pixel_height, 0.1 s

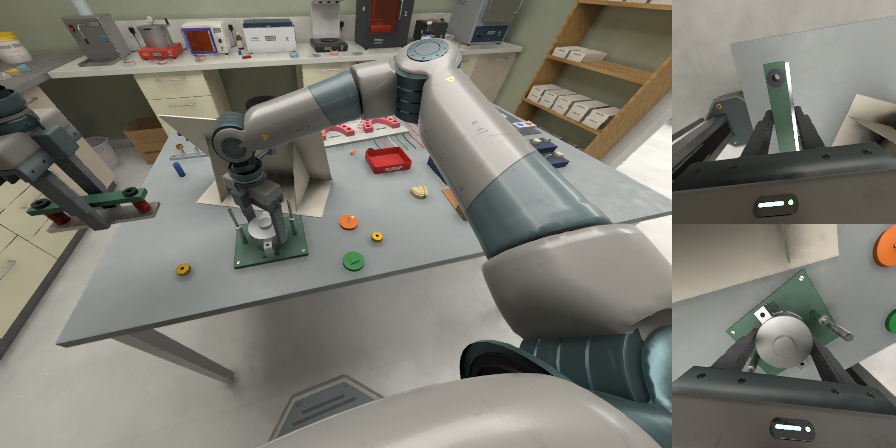R -182 455 388, 0 100 0, 85 0 -52, 92. L -435 301 297, 0 100 0, -23 0 97, 40. Camera 502, 0 74 67, 100 0 0

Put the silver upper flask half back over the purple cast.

R267229047500500500518 L102212203500500500490
